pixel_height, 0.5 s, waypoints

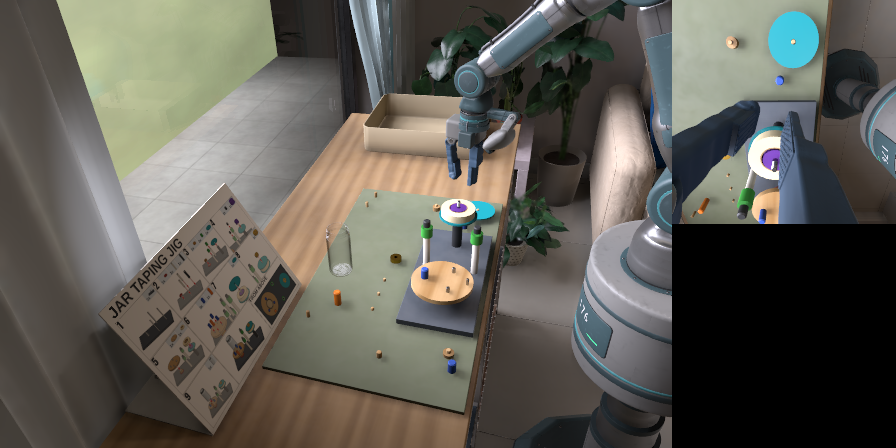R 267 684 1151, -1 100 -1, 81 0 -59, 26. Base. Camera 856, -4 57 82, 100 8 0

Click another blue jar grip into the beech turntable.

R470202088502484500500 B500500500
